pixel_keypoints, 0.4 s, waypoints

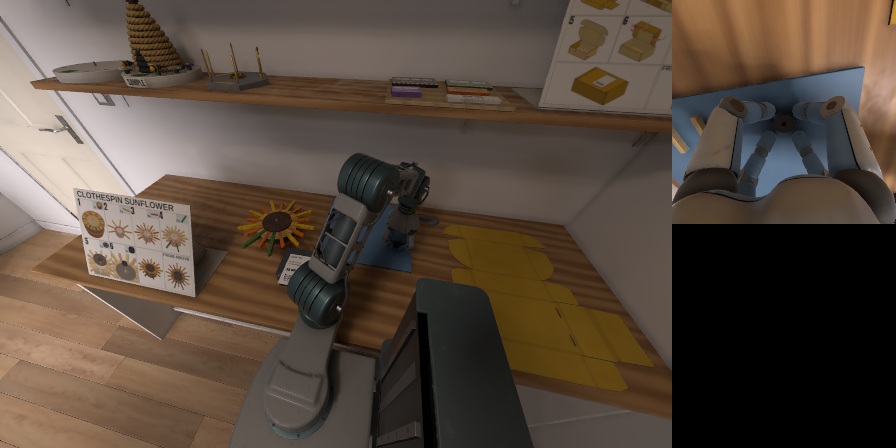R 234 68 854, 0 72 69, -92 27 -29, 40, tips 0 -29 158, 29 0 158, 0 30 158, -30 0 158. Base. Head -78 44. Camera 675, 0 -72 -69

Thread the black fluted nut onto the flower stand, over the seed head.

R567492502567523505552531501t500499499i499500499m500499500r501500499 B500500500 E500500
